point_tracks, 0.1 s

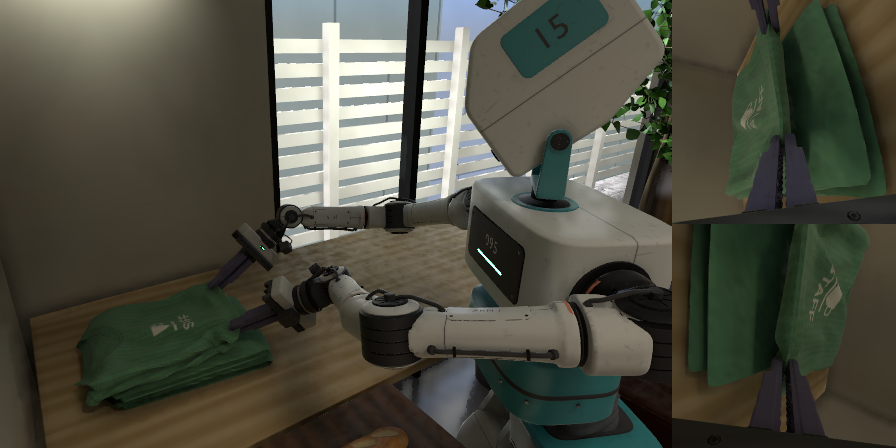R -305 157 1176, -71 69 -14, -52 -65 -55, 6. L -215 223 1016, -85 39 34, 52 65 56, 5. Base. Camera 658, 0 -93 -36
0: (249.4, 252.0, 1.192)
1: (218.0, 288.1, 1.183)
2: (211.1, 282.1, 1.168)
10: (281.3, 307.0, 0.974)
11: (240.2, 327.8, 1.022)
12: (233.0, 321.9, 1.009)
base: (0.000, 0.000, 0.000)

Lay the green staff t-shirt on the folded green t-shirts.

0: (251.4, 253.0, 1.196)
1: (220.7, 289.3, 1.188)
2: (214.0, 283.8, 1.174)
10: (283.4, 308.4, 0.978)
11: (242.4, 328.9, 1.026)
12: (236.5, 324.2, 1.015)
